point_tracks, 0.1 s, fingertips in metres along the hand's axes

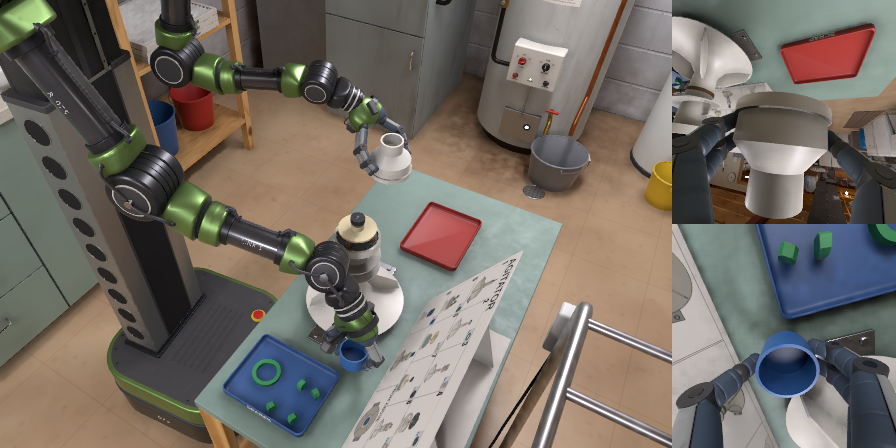R 37 265 1058, -1 70 71, -76 -47 45, 48, tips 0 -31 144, 12 33 147, -12 35 146. L 124 -151 1210, 47 88 -1, 80 -42 42, 86, tips 0 49 145, 12 -54 147, -12 -54 147. Base. Camera 1722, 0 -70 -71
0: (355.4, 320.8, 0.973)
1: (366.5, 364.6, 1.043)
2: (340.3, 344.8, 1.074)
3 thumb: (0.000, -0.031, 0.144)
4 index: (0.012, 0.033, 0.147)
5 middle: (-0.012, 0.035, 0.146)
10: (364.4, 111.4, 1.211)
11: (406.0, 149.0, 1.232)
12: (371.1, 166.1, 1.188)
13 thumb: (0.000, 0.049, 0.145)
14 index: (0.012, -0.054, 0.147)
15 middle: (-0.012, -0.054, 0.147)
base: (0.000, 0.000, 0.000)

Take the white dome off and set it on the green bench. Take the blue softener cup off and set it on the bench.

0: (355.1, 324.0, 0.982)
1: (363.4, 365.1, 1.055)
2: (343.1, 349.8, 1.079)
3 thumb: (0.000, 0.010, 0.125)
4 index: (0.012, -0.004, 0.133)
5 middle: (-0.012, -0.004, 0.133)
10: (369.4, 108.9, 1.285)
11: (408.4, 142.3, 1.310)
12: (383.7, 158.2, 1.267)
13 thumb: (0.000, 0.001, 0.131)
14 index: (0.012, -0.014, 0.142)
15 middle: (-0.012, -0.008, 0.139)
